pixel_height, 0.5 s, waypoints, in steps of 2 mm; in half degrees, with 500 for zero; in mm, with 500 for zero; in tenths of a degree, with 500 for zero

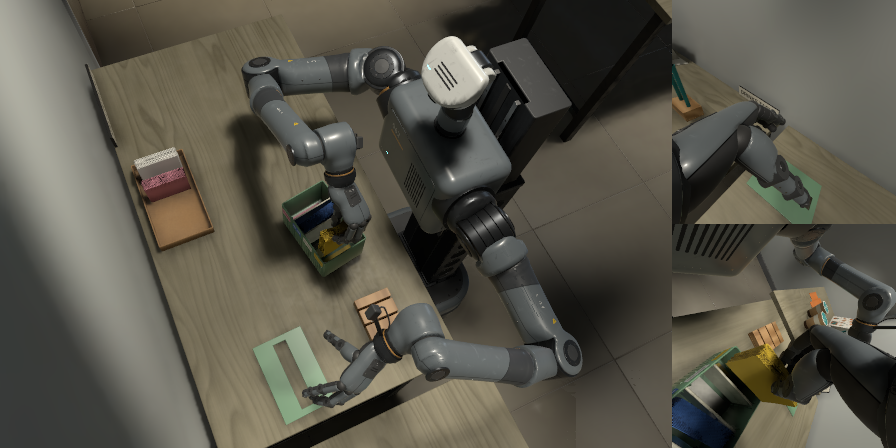R 82 1144 492, -28 94 -19, 67 5 -74, 17, tips 17 28 124, 25 63 125, 6 61 125, -13 56 121. L 36 1117 188, -70 67 26, 27 -9 96, 96, tips 17 13 122, 29 -106 123, 6 -107 125, -18 -107 121. Base. Camera 2158, 5 91 40, 100 -6 0

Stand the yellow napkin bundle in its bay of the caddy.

R341233493499502497485t501505499i500497499m500499499r500500500 B500500500
